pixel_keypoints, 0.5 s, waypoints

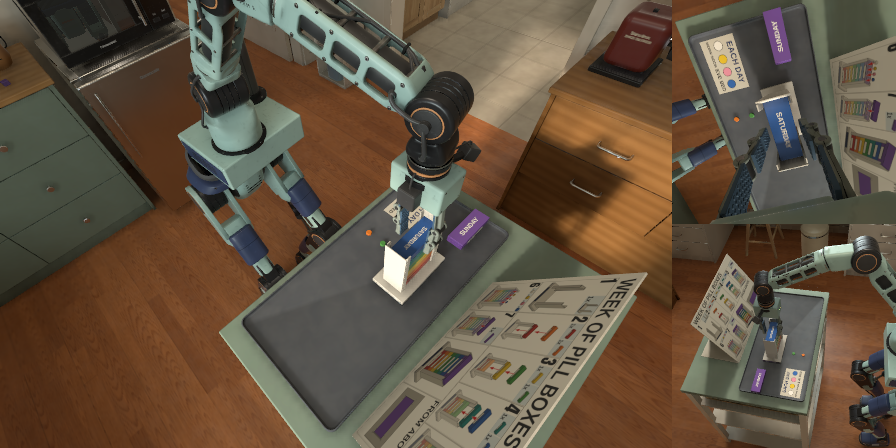R 152 18 654, 9 57 81, 70 55 -46, 53. Camera 717, -9 -57 -82

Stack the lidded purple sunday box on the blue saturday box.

R623389459592445469628479461
